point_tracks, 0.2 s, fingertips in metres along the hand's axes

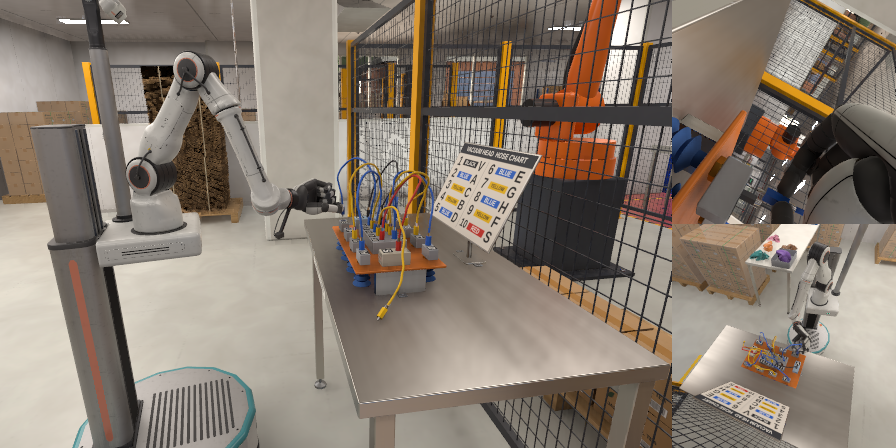R 28 -56 1372, 98 14 11, -7 -28 96, 0, tips 24 51 155, 26 78 157, 9 64 89, -14 61 80, -31 59 72. Base. Camera 1368, -1 -96 -28
0: (308.6, 201.6, 1.358)
1: (343.6, 207.4, 1.362)
2: (343.1, 206.0, 1.381)
3 thumb: (0.024, 0.051, 0.155)
4 index: (0.026, 0.078, 0.157)
5 middle: (0.009, 0.064, 0.089)
6 ring: (-0.014, 0.061, 0.080)
7 little: (-0.031, 0.059, 0.072)
base: (0.000, 0.000, 0.000)

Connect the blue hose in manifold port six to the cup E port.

0: (308.7, 204.1, 1.361)
1: (343.6, 209.9, 1.364)
2: (343.1, 208.5, 1.384)
3 thumb: (0.031, 0.075, 0.141)
4 index: (0.030, 0.057, 0.144)
6 ring: (-0.015, 0.061, 0.079)
7 little: (-0.031, 0.059, 0.073)
